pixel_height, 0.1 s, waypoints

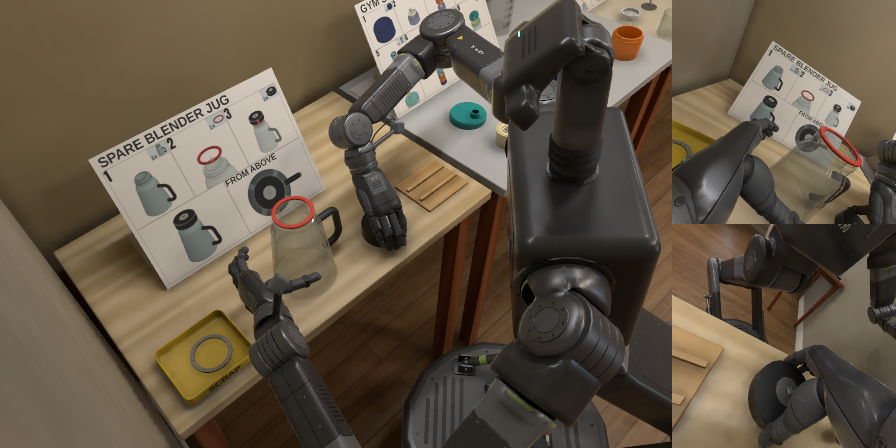R 39 921 808, 0 100 0, 49 0 -87, 96, tips 15 -12 123, 21 104 125, 4 105 126, -13 103 122, -28 101 104. L -163 816 636, 37 37 85, 92 0 -40, 96, tips 13 27 114, 21 -120 115, 4 -121 116, -12 -122 112, -28 -116 93. Base. Camera 940, -6 75 66, 100 8 0

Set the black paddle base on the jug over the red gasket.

R385224017499500500484t501537504i499480504m500488501r500495500l499497502 L280262124499500501500t502501499i500500500m500500500r500500500l500498498 B500500500
